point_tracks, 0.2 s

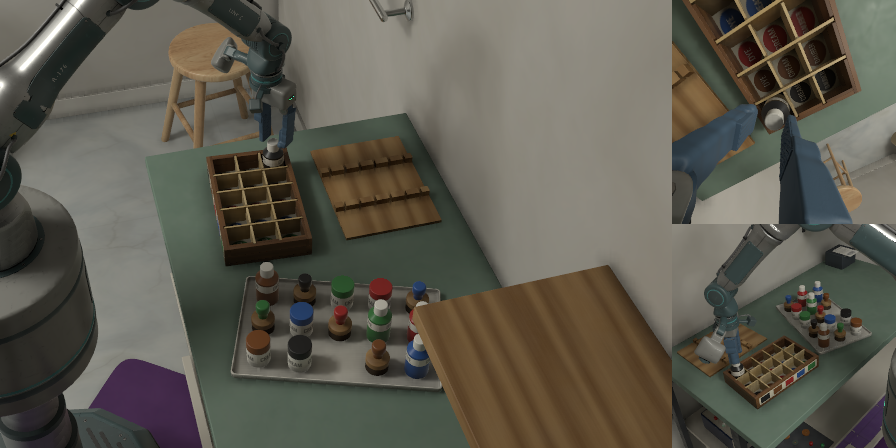R -145 -189 2018, -4 70 72, -85 -40 34, 34. Base. Camera 1432, 4 -70 -72
0: (265.9, 88.0, 1.932)
1: (277.2, 138.1, 2.009)
2: (255.9, 128.6, 2.028)
base: (0.000, 0.000, 0.000)

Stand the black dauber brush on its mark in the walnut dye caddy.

0: (267.7, 88.4, 1.904)
1: (279.0, 139.4, 1.981)
2: (257.7, 129.5, 2.000)
